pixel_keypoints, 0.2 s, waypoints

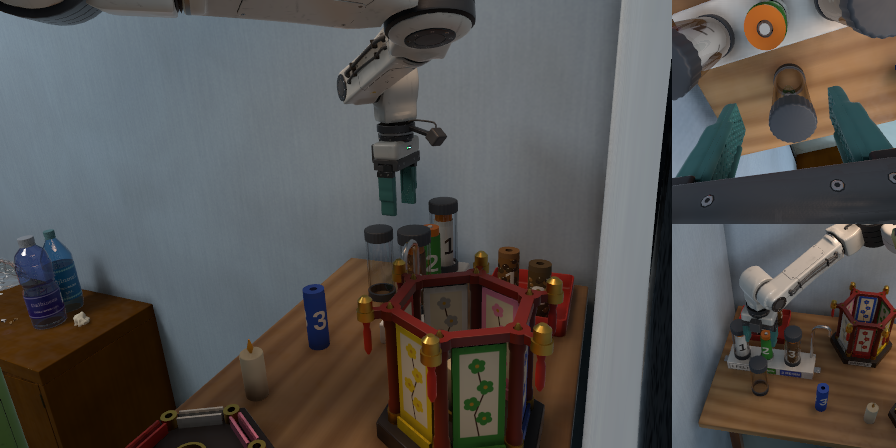R 121 -40 966, 8 94 32, -55 31 -78, 72. Base. Camera 490, -9 -94 -32

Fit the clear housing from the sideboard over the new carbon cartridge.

R553375507558458513554477500 B500500500
